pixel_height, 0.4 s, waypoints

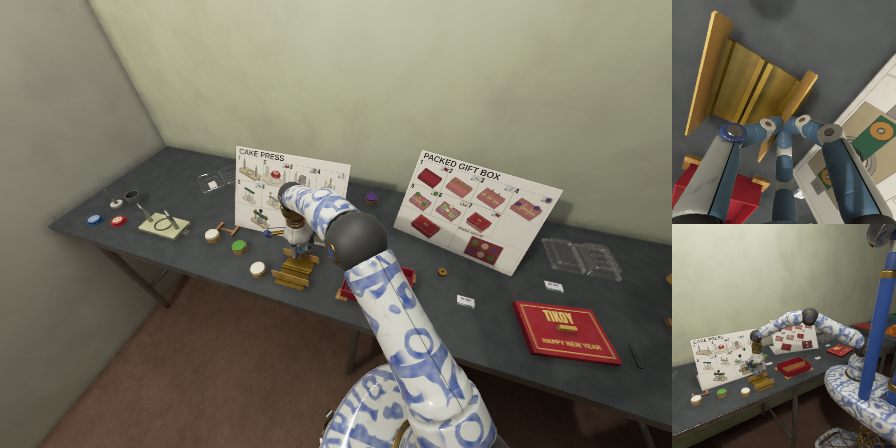R -117 688 511, 0 100 1, 31 -1 95, 0, tips 0 -9 146, 6 4 145, -5 3 145. Base. Camera 732, 0 73 68, 100 0 0

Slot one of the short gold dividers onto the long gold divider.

R302245085500501500505t500515492i483490488m517490487 B500500500
